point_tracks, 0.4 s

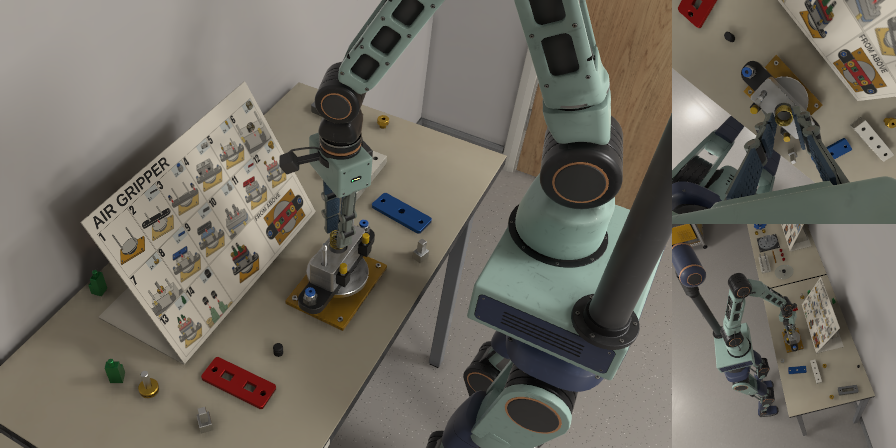R 4 8 1247, -2 69 72, -51 -63 59, 28. Base. Camera 1054, 1 -69 -72
0: (338.6, 175.2, 1.160)
1: (344.5, 236.8, 1.232)
2: (330.0, 218.8, 1.261)
base: (0.000, 0.000, 0.000)

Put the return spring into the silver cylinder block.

0: (338.4, 178.3, 1.165)
1: (343.4, 238.3, 1.239)
2: (330.7, 222.4, 1.264)
